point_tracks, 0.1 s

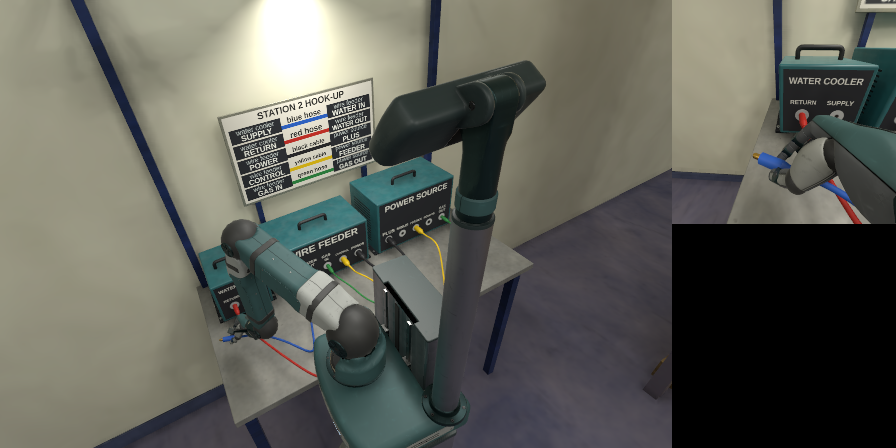R -362 400 1274, -54 75 38, -19 -55 81, 3, tips 15 36 124, 16 62 125, 6 44 64. Base. Camera 1977, -10 -80 -59
0: (247.2, 314.6, 1.228)
1: (231.7, 339.6, 1.265)
2: (231.9, 334.5, 1.283)
3: (0.015, 0.036, 0.124)
4: (0.016, 0.062, 0.125)
5: (0.006, 0.044, 0.064)
base: (0.000, 0.000, 0.000)

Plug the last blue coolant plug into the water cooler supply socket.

0: (246.9, 312.9, 1.223)
1: (231.4, 337.9, 1.260)
2: (231.6, 333.3, 1.276)
3: (0.018, 0.060, 0.114)
4: (0.020, 0.036, 0.114)
5: (0.006, 0.045, 0.062)
